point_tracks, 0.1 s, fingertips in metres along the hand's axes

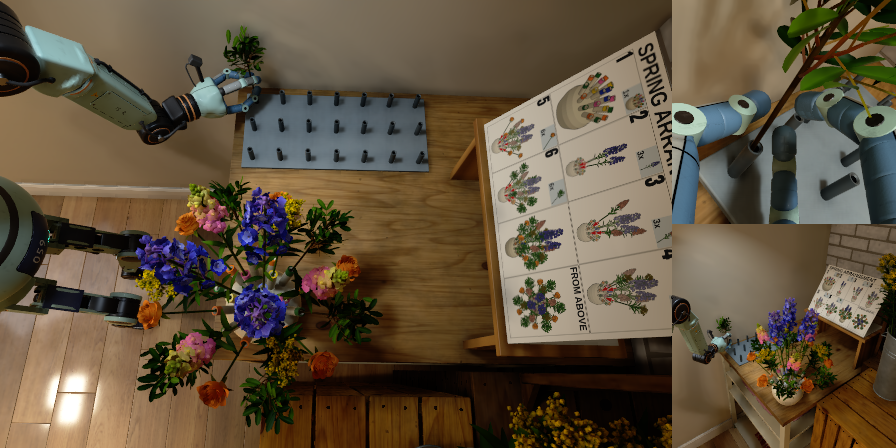R -197 -336 1019, 81 -46 36, 56 78 -27, 20, tips 0 -19 147, 14 9 147, -15 9 147. Base. Camera 955, 4 -32 -95
0: (205.7, 99.8, 0.976)
1: (247.9, 76.1, 1.025)
2: (256.4, 87.6, 1.014)
3 thumb: (0.000, -0.019, 0.147)
4 index: (0.014, 0.009, 0.147)
5 middle: (-0.015, 0.009, 0.147)
base: (0.000, 0.000, 0.000)

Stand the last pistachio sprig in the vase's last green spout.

0: (203.8, 100.0, 0.976)
1: (246.1, 76.2, 1.024)
2: (254.6, 87.7, 1.014)
